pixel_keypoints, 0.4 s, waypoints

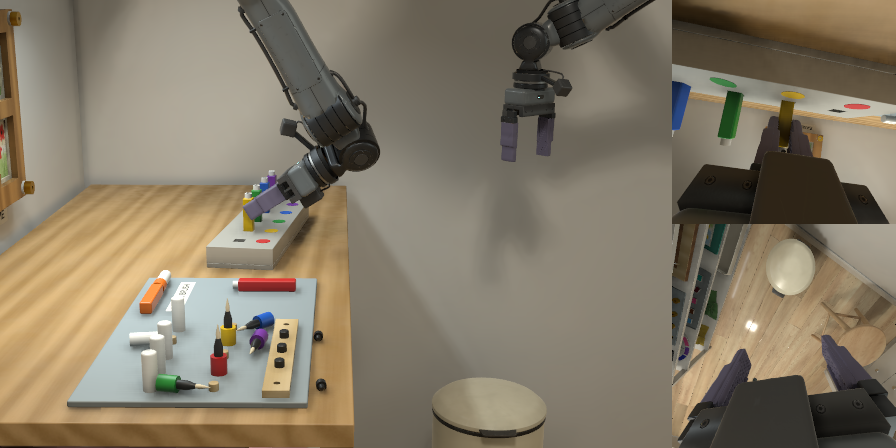R 366 -138 1753, -1 97 25, 77 -15 62, 94. L -140 -27 1571, -83 50 24, -13 24 -96, 16. Base. Camera 437, 0 -97 -25

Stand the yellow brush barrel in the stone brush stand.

L475422500415479496421470504 B500500500
